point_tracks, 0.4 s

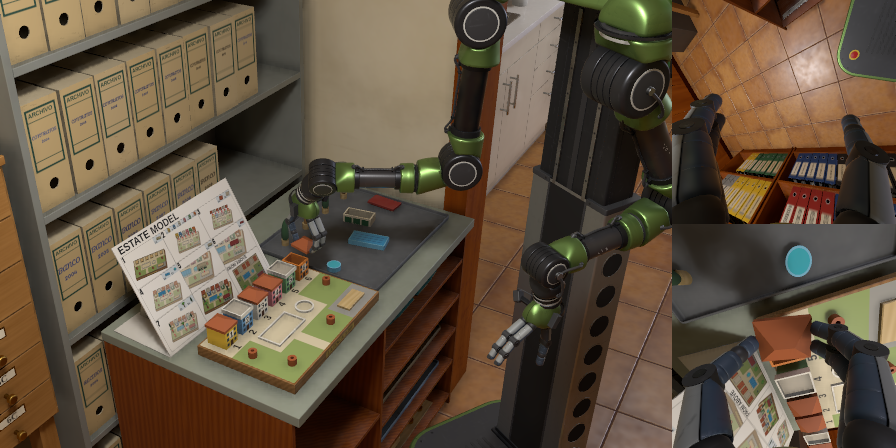R -83 48 2219, 1 85 53, 74 35 -58, 55, tips 0 -36 145, 12 36 147, -12 36 147. L 398 291 1781, -38 88 28, 79 14 60, 126, tips 0 75 145, 12 -74 147, -12 -74 147. Base. Camera 2095, 0 -85 -52
0: (303.0, 202.4, 2.156)
1: (294.7, 235.8, 2.241)
2: (314.5, 245.8, 2.198)
3: (0.000, -0.036, 0.145)
4: (0.012, 0.036, 0.147)
5: (-0.012, 0.036, 0.147)
10: (543.0, 309.9, 1.747)
11: (539.5, 358.4, 1.825)
12: (495.7, 355.3, 1.737)
13: (0.000, 0.075, 0.145)
14: (0.012, -0.074, 0.147)
15: (-0.012, -0.074, 0.147)
base: (0.000, 0.000, 0.000)

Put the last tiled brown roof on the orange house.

0: (292.6, 210.7, 2.140)
1: (284.0, 246.1, 2.215)
2: (303.1, 252.4, 2.189)
3: (0.000, -0.024, 0.143)
4: (0.012, 0.026, 0.146)
5: (-0.012, 0.025, 0.145)
10: (543.0, 309.9, 1.747)
11: (539.5, 358.5, 1.825)
12: (495.6, 355.3, 1.737)
